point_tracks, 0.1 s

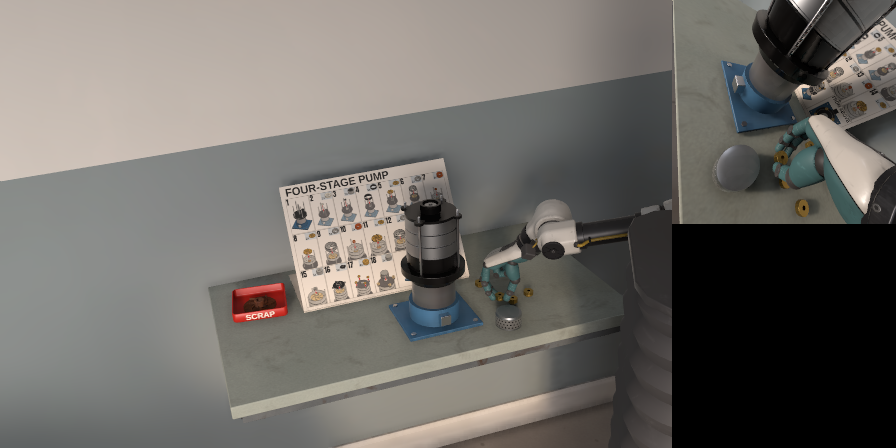R 371 159 1567, 9 90 43, -85 -15 50, 13, tips 15 34 124, 24 62 125, 6 62 125, -10 41 57, -22 41 51. Base. Camera 880, -9 -90 -43
0: (500.1, 246.4, 1.516)
1: (506.8, 295.1, 1.559)
2: (492.5, 292.1, 1.576)
3: (0.015, 0.034, 0.124)
4: (0.024, 0.062, 0.125)
5: (0.006, 0.062, 0.125)
6: (-0.010, 0.041, 0.057)
7: (-0.022, 0.041, 0.051)
base: (0.000, 0.000, 0.000)

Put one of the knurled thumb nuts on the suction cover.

0: (499.8, 238.2, 1.508)
1: (503.7, 286.6, 1.555)
2: (494.9, 285.1, 1.564)
3: (0.016, 0.047, 0.120)
4: (0.023, 0.057, 0.124)
5: (0.006, 0.055, 0.123)
6: (-0.010, 0.043, 0.056)
7: (-0.021, 0.041, 0.051)
